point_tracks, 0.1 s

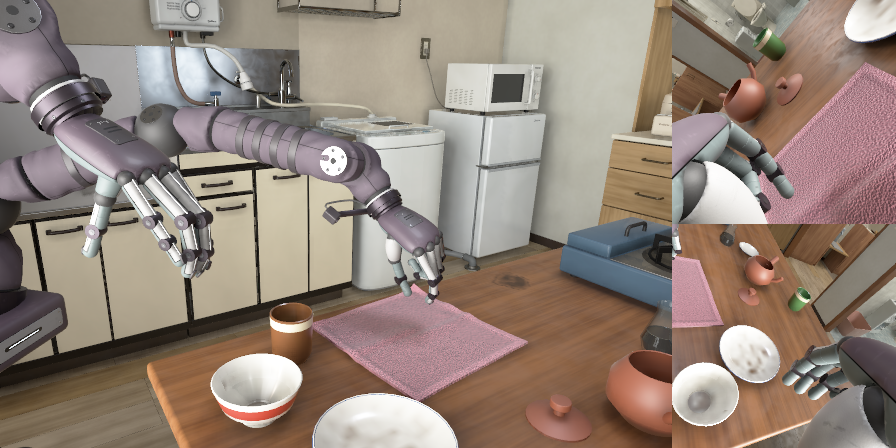R -208 32 544, -1 95 30, 97 8 -22, 114, tips 15 -24 137, 21 109 141, 4 109 141, -13 110 136, -28 111 118. L 141 119 868, 23 91 35, -61 -15 78, 19, tips 15 -17 140, 15 -66 140, 7 -35 80, -9 -32 70, -22 -32 63. Camera 442, 1 -95 -30
0: (130.7, 141.4, 0.508)
1: (88.9, 246.9, 0.559)
2: (199.7, 258.7, 0.530)
3: (0.015, -0.024, 0.137)
4: (0.021, 0.109, 0.141)
5: (0.004, 0.109, 0.141)
6: (-0.013, 0.110, 0.136)
7: (-0.028, 0.111, 0.118)
10: (404.2, 229.2, 0.825)
11: (408.6, 289.2, 0.883)
12: (425.3, 295.0, 0.853)
13: (0.015, -0.017, 0.140)
14: (0.015, -0.066, 0.140)
15: (0.007, -0.035, 0.080)
16: (-0.009, -0.032, 0.070)
17: (-0.022, -0.032, 0.063)

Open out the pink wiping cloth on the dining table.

0: (130.5, 141.4, 0.508)
1: (88.9, 246.9, 0.559)
2: (199.7, 258.6, 0.530)
10: (403.4, 242.7, 0.763)
11: (407.5, 306.1, 0.822)
12: (425.4, 313.3, 0.791)
